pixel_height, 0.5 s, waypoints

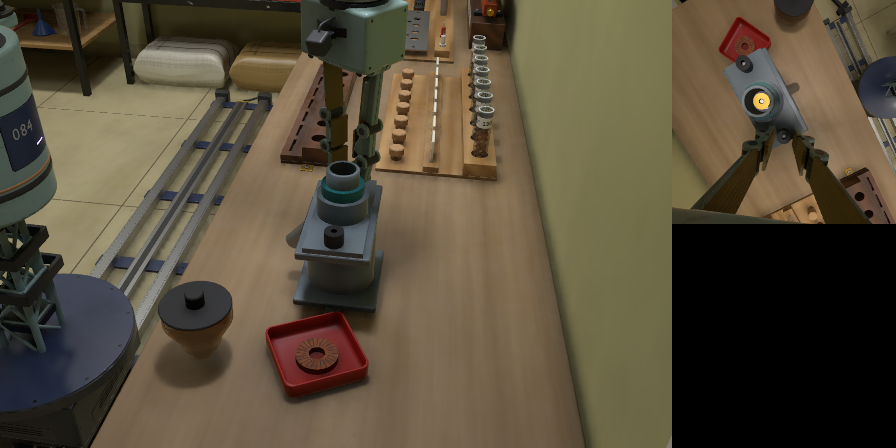R 26 479 843, 0 100 0, -71 0 70, 35. Camera 637, 1 57 82, 100 -1 0

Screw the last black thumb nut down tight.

R349163158500405500500
